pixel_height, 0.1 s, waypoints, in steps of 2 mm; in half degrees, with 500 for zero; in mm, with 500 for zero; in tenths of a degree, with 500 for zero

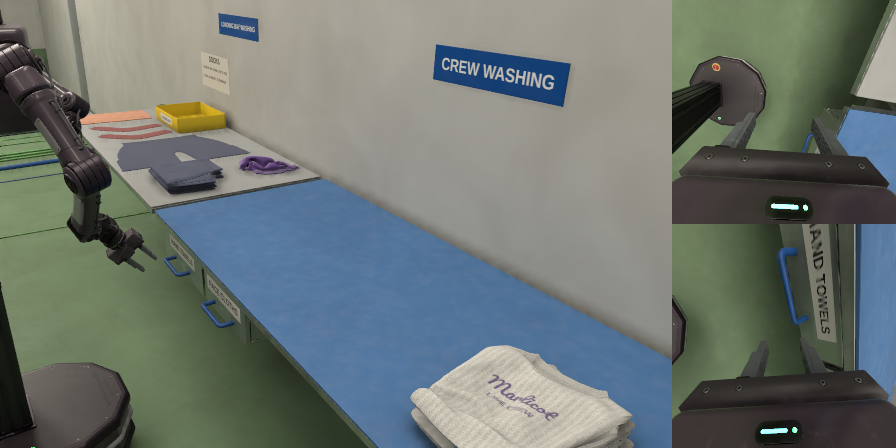R -598 858 1670, 54 76 36, 71 -64 29, 45. L -855 667 1888, 11 99 8, 77 -14 62, 80. Base. Camera 1629, 1 39 92, 100 -2 0

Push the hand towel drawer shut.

R135256409501525527500 L085182481500500500501 B500500500
